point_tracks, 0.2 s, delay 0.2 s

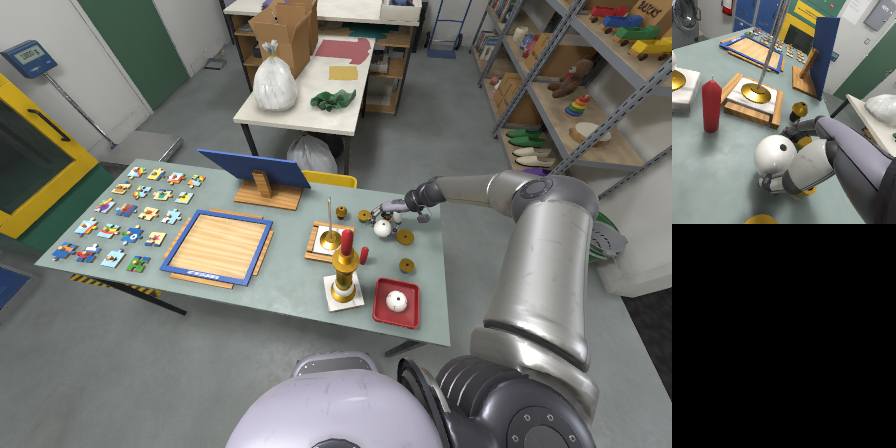R 150 10 737, -19 78 60, -86 -43 29, 49, tips 12 9 104, 20 70 106, 5 71 105, -8 34 51. Base. Head -5 57. Camera 679, 0 -55 -84
0: (395.2, 193.9, 0.666)
1: (392.4, 231.0, 0.727)
2: (372.4, 221.6, 0.747)
3: (0.012, 0.009, 0.104)
4: (0.020, 0.070, 0.106)
5: (0.005, 0.071, 0.105)
6: (-0.008, 0.034, 0.051)
base: (0.000, 0.000, 0.000)
head: (-0.091, 0.987)

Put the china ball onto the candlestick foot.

0: (389.9, 167.8, 0.572)
1: (383.8, 211.8, 0.636)
2: (366.4, 203.3, 0.653)
3: (0.014, 0.021, 0.104)
4: (0.020, 0.066, 0.105)
5: (0.005, 0.065, 0.104)
6: (-0.008, 0.034, 0.049)
head: (-0.089, 0.985)
